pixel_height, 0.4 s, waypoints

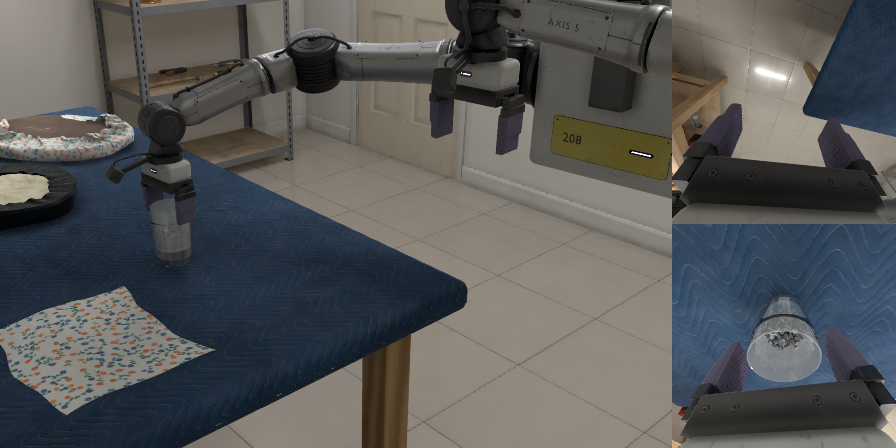R -328 576 1374, 0 100 -1, -72 0 69, 94. L 183 308 987, 0 100 0, -72 0 70, 94. Base. Camera 684, 0 41 91, 100 1 0

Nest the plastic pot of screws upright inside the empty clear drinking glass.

R167184160 L473134377 B500500500
